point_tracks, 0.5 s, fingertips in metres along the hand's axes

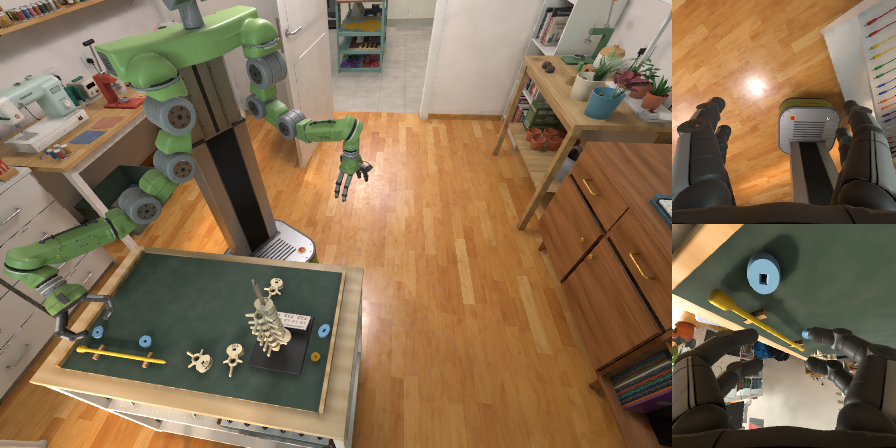R -689 299 880, 57 78 26, 61 -61 51, 50, tips 18 -33 132, 18 33 132, -18 32 131, -18 -32 131. L 64 -149 1217, 6 69 72, -63 59 -51, 126, tips 18 74 147, 18 -74 147, -18 -74 147, -18 74 147. Base. Camera 877, -6 -69 -72
0: (64.3, 296.5, 0.849)
1: (85.1, 335.8, 0.863)
2: (109.2, 316.9, 0.898)
3 thumb: (0.018, -0.033, 0.132)
4 index: (0.018, 0.033, 0.132)
5 middle: (-0.018, 0.032, 0.131)
6 ring: (-0.018, -0.032, 0.131)
10: (350.4, 160.8, 1.130)
11: (339.6, 195.7, 1.180)
12: (361.7, 176.5, 1.254)
13 thumb: (0.018, 0.074, 0.147)
14 index: (0.018, -0.074, 0.147)
15 middle: (-0.018, -0.074, 0.147)
16 ring: (-0.018, 0.074, 0.147)
base: (0.000, 0.000, 0.000)

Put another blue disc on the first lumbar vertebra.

0: (63.6, 303.4, 0.875)
1: (83.8, 341.4, 0.890)
2: (107.5, 322.7, 0.927)
5 middle: (-0.018, 0.031, 0.131)
6 ring: (-0.018, -0.031, 0.131)
10: (350.5, 160.8, 1.130)
11: (339.7, 195.7, 1.180)
12: (361.8, 176.5, 1.254)
